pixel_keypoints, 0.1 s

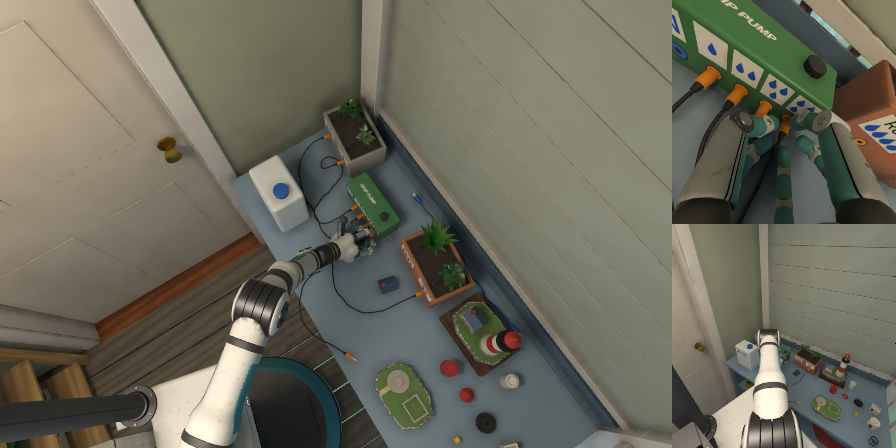R 100 44 1491, 70 -26 66, 37 93 -2, 31, tips 0 -24 147, 23 -7 147, 14 19 147, -14 19 147, -22 -7 147. Base. Camera 1474, -4 -32 -95

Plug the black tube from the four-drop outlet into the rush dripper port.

R499537490521508490528534490t500498500i502499500m501502500r499501500l498499500 B500500500
